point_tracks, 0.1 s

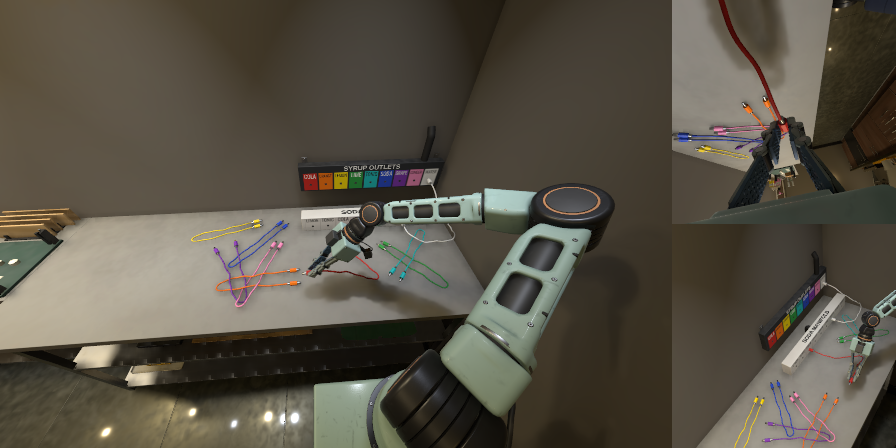R -71 146 724, -62 62 48, 12 69 -72, 14. Base. Head -4 44. Camera 757, 0 -72 -69
0: (336.4, 247.2, 0.666)
1: (312.9, 263.8, 0.736)
2: (313.5, 272.6, 0.712)
base: (0.000, 0.000, 0.000)
head: (-0.069, 0.767)

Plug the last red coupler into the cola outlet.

0: (335.5, 237.8, 0.662)
1: (312.5, 253.8, 0.737)
2: (311.8, 258.7, 0.722)
head: (-0.066, 0.769)
